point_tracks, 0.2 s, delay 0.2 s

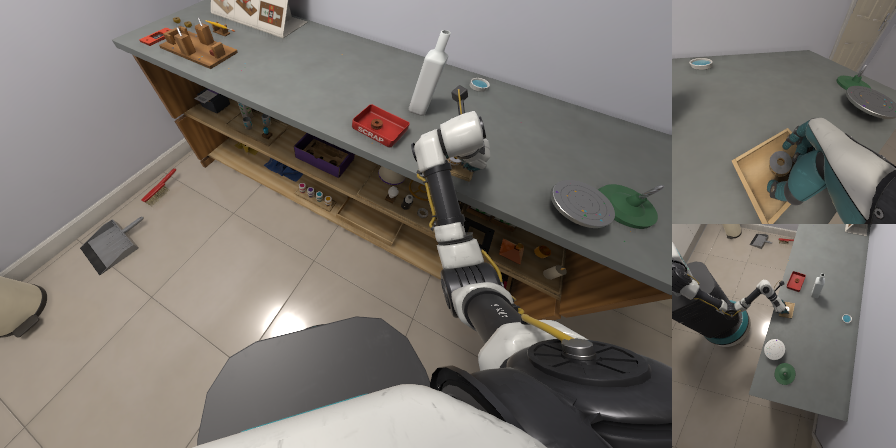R 343 -190 686, -8 5 100, 100 -6 8, 33, tips 15 13 124, 15 80 125, 6 43 74, -10 40 66, -22 39 59. Base. Camera 512, 3 -50 -87
0: (484.4, 139.7, 0.567)
1: (446.3, 156.8, 0.684)
2: (464.0, 156.1, 0.688)
3: (0.015, 0.013, 0.124)
4: (0.015, 0.080, 0.125)
5: (0.006, 0.043, 0.074)
6: (-0.010, 0.040, 0.066)
7: (-0.022, 0.039, 0.059)
base: (0.000, 0.000, 0.000)

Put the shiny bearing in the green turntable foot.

0: (484.5, 139.6, 0.566)
1: (451.1, 156.6, 0.685)
2: (459.4, 156.3, 0.687)
3: (0.015, 0.026, 0.124)
4: (0.015, 0.068, 0.125)
7: (-0.021, 0.039, 0.059)
